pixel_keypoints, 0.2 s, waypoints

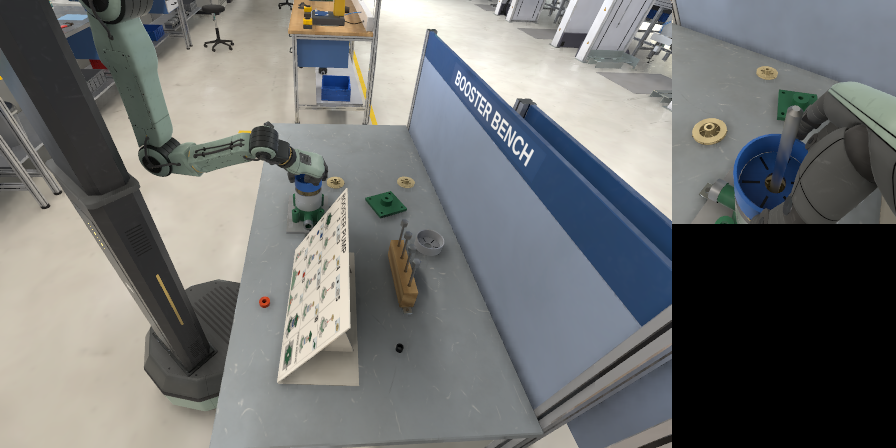R -92 -153 1098, -11 37 92, 99 -7 14, 57, tips 20 4 149, 19 108 150, 8 54 76, -14 52 67. Base. Camera 808, 4 -73 -68

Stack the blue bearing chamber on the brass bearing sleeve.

R473406510462436510480435508t502526499i502473499m500500500r500500500 B500500500
